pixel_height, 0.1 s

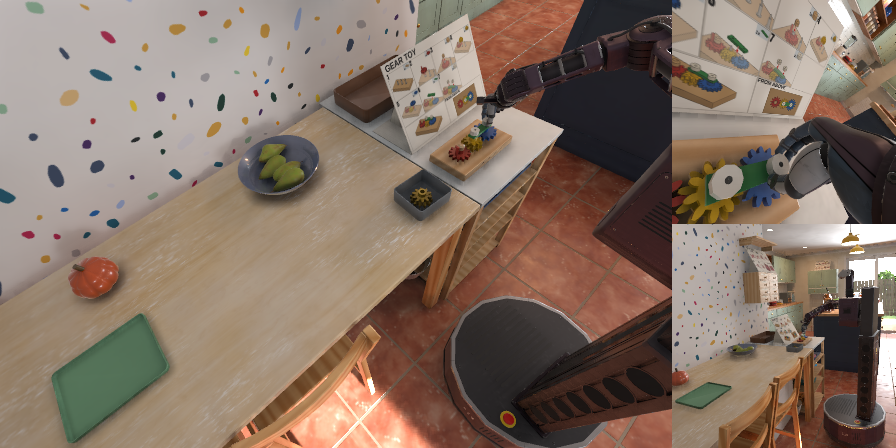R 405 710 884, -1 100 -1, 12 1 99, 22, tips 12 22 104, 20 56 105, 5 56 105, -8 35 48, -18 34 43. Base. Camera 809, -9 81 59, 99 11 0

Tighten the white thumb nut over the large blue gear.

R486119099500560498485t502508498i500496499m500497499r500499502l500500502 B500500500
